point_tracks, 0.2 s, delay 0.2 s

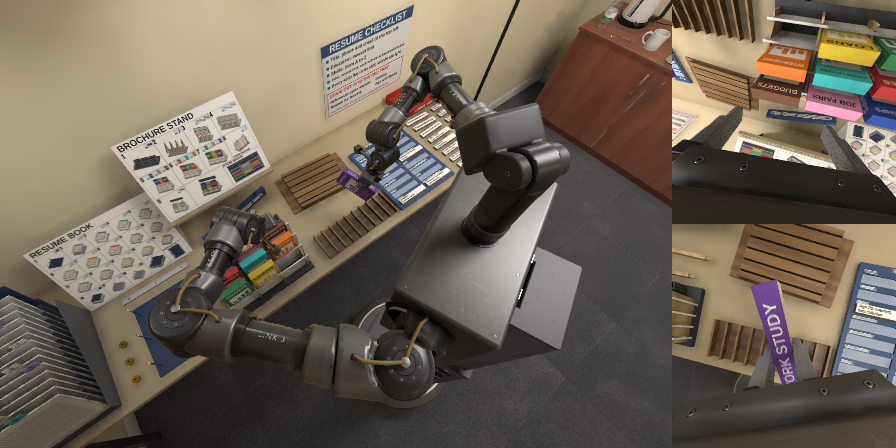R 95 -160 1189, -30 28 91, 47 -79 40, 24. L -237 17 998, -8 3 100, -85 52 -8, 110. Base. Camera 1184, -3 -49 -87
0: (372.8, 167.2, 1.080)
1: (357.3, 185.3, 1.180)
2: (362.3, 176.8, 1.198)
10: (254.2, 227.7, 0.878)
11: (243.1, 238.8, 0.993)
12: (278.5, 217.8, 1.003)
base: (0.000, 0.000, 0.000)

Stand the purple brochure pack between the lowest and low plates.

0: (355.6, 164.9, 1.048)
1: (332.1, 180.9, 1.127)
2: (332.6, 176.4, 1.136)
10: (255.7, 192.3, 0.864)
11: (253.0, 203.2, 0.992)
12: (287.6, 183.3, 0.973)
